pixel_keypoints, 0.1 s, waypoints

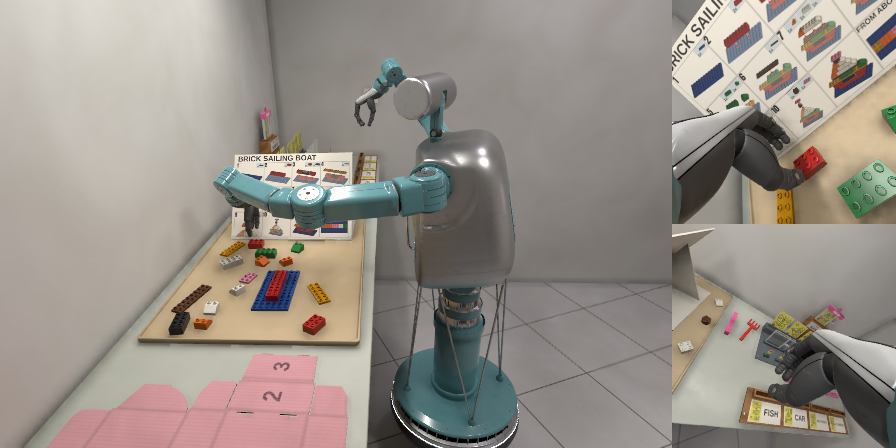R 118 -404 1663, 5 92 39, -88 -14 45, 16, tips 15 31 124, 21 63 125, 4 62 125. L -274 15 1369, 5 92 40, -8 40 -91, 44, tips 15 -17 124, 21 -76 125, 4 -77 126. Base. Camera 617, -5 -92 -40

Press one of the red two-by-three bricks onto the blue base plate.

R528301498534348496523348499t500500500i500501500m500501500 L411454498414510502419501495t500500500i500500500
